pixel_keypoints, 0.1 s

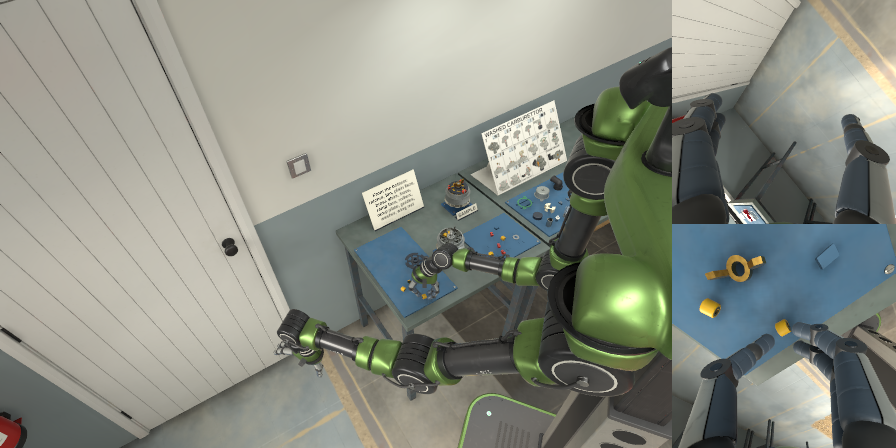R 334 263 1536, 15 69 70, 98 -1 -20, 20, tips 0 -19 146, 12 18 147, -12 17 147. L -114 424 1260, -29 51 81, 86 52 -1, 126, tips 0 75 145, 12 -74 147, -12 -74 147. Base. Camera 2184, -15 -69 -71

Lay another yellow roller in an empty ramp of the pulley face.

R587578507580605508594605506t500500500i500500500m500500500 L472688500483721500443684500 B500500500
